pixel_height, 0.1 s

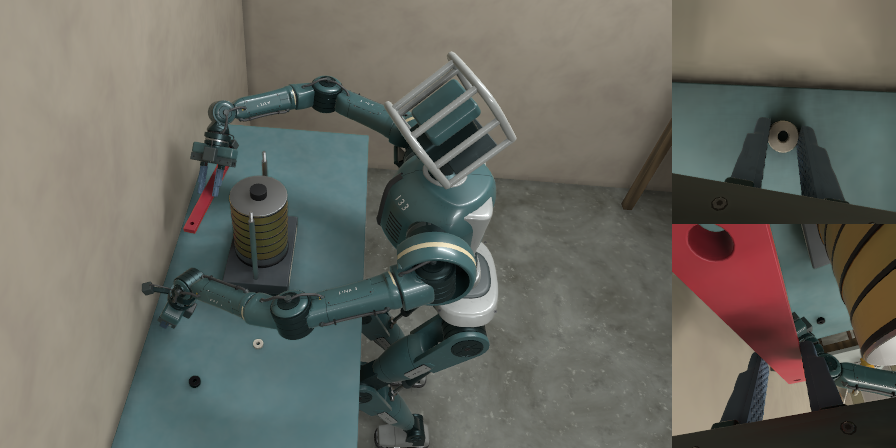R -281 1107 1113, -15 72 -67, 98 0 -21, 29. L -376 1336 860, -42 90 10, 24 0 97, 25. Base. Camera 1353, 4 74 67, 100 -5 0

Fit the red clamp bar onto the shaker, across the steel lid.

R216179293499495500471 L167318017500500500476 B500500500
